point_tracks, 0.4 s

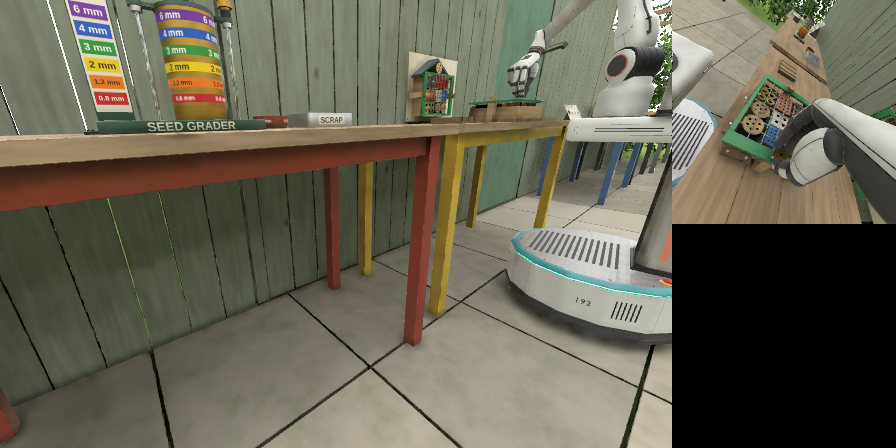R 952 -669 1431, 2 94 33, -88 17 -44, 16, tips 21 47 177, 33 84 178, 9 84 178, -15 61 79, -31 60 72. Base. Camera 807, -2 -94 -33
0: (526.0, 65.6, 1.392)
1: (523.3, 92.3, 1.439)
2: (519.1, 92.0, 1.423)
3: (0.021, 0.047, 0.177)
4: (0.033, 0.084, 0.178)
5: (0.009, 0.084, 0.178)
6: (-0.015, 0.061, 0.079)
7: (-0.031, 0.060, 0.072)
base: (0.000, 0.000, 0.000)

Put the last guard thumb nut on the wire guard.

0: (525.6, 66.9, 1.390)
1: (522.2, 93.5, 1.434)
2: (519.7, 93.4, 1.425)
3: (0.023, 0.069, 0.170)
4: (0.031, 0.071, 0.173)
5: (0.008, 0.074, 0.174)
6: (-0.015, 0.062, 0.079)
